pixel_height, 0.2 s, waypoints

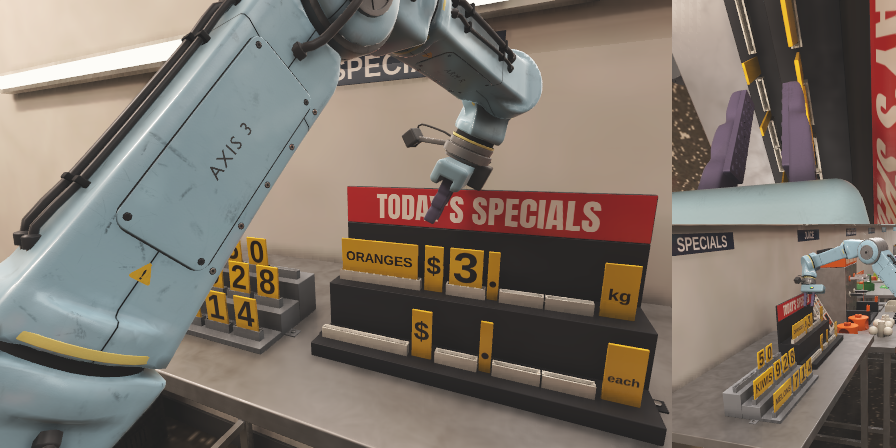R 154 114 578, -38 90 19, 45 0 89, 22. Base. Camera 357, -1 22 98, 100 3 0

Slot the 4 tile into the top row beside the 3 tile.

R402213239499500499500 B500500500
